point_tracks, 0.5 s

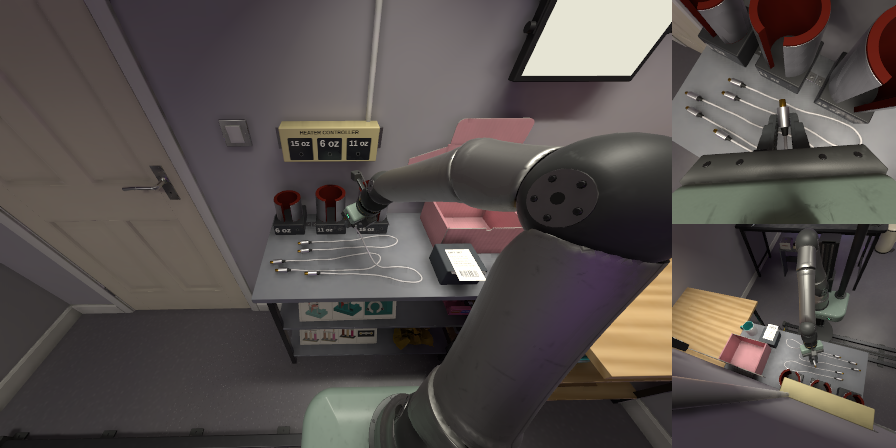R 49 -5 716, -28 35 89, 83 -38 41, 17. Base. Head -1 43. Camera 1471, 0 -73 -68
0: (365.6, 205.7, 0.609)
1: (345.8, 223.7, 0.709)
2: (355.0, 219.4, 0.724)
base: (0.000, 0.000, 0.000)
head: (-0.015, 0.750)

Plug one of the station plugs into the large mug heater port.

0: (387.5, 224.0, 0.637)
1: (372.4, 235.1, 0.749)
2: (380.5, 234.1, 0.753)
head: (-0.017, 0.751)
